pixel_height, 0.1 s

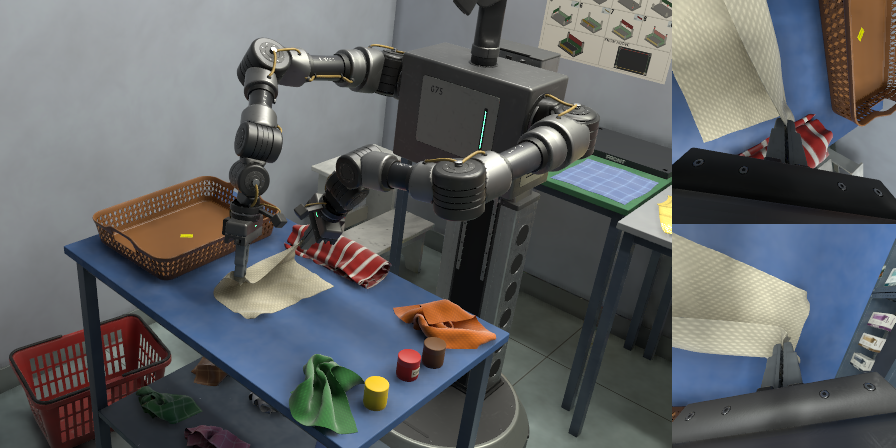R -150 876 1420, -5 97 -23, -24 -24 -94, 2. L -13 872 1553, -41 86 31, -27 -43 86, 2. Base. Camera 947, 3 47 88, 100 -7 0

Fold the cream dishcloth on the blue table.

R243274068500501499498 L310247071504497499498 B500500500
